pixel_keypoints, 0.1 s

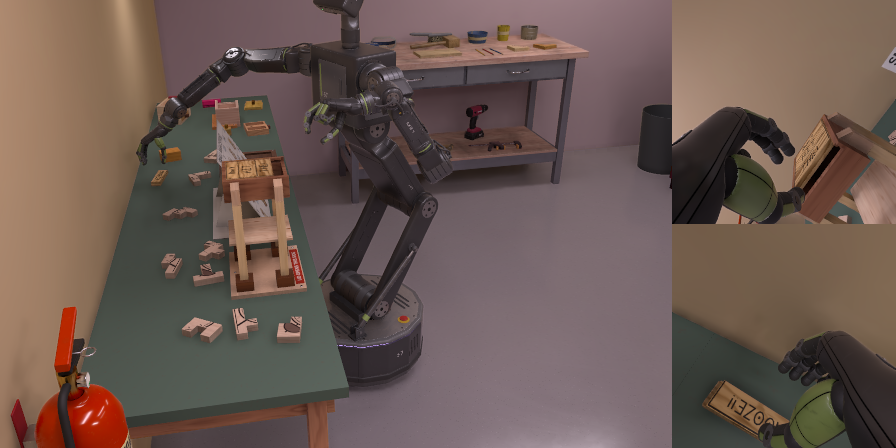R -700 -241 2498, 3 94 34, -100 5 -5, 57, tips 14 11 125, 21 82 125, 4 83 125, -13 83 122, -28 86 109. L -52 -242 1759, -54 84 -1, 83 54 14, 33, tips 15 -23 124, 24 -71 125, 6 -71 125, -10 -40 66, -21 -39 59. Base. Camera 952, -3 -90 -44

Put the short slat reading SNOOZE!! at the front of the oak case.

R315366503327411503310412503t500500500i500500501m500500500r500500500l500500500 L504310500489374500471356500t500500500i500499500m500500500l500500499 B500500500
